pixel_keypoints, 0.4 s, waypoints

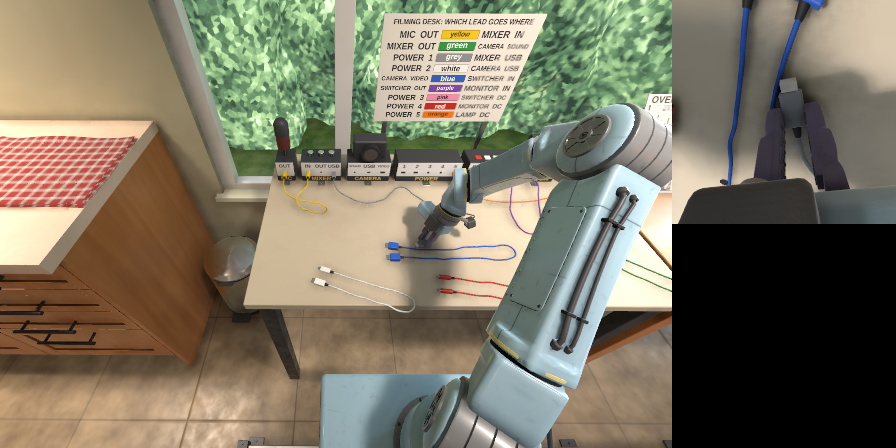R 254 50 816, -31 73 62, -41 -68 61, 16. Base. Head 0 49. Camera 1469, 0 -66 -75

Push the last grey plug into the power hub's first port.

R612446454591499477589491467 E499500
